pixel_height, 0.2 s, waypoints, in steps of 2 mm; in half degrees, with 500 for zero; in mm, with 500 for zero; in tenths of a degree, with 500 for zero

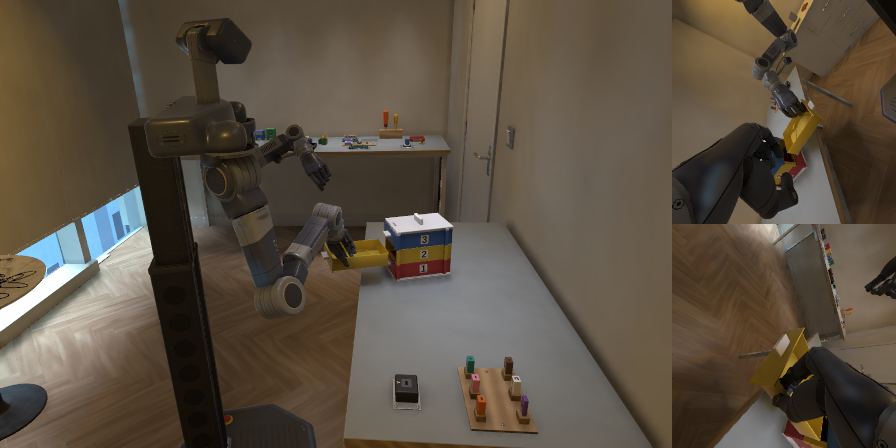R 4 632 1292, 42 90 7, -26 5 96, 0, tips 15 35 125, 21 47 125, 5 49 125, -13 45 121, -28 49 109. L -65 479 1561, 44 90 -5, -15 13 98, 12, tips 17 -28 106, 18 -66 108, 6 -43 74, -10 -40 66, -22 -39 59. Base. Camera 1570, -1 36 93, 100 4 0

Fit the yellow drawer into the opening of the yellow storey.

R348260468501500499500t509554464i495471482m500484491r501496497l500500500 L322190546t500501501i500499500m500500500r500499499l500500500 B500500500
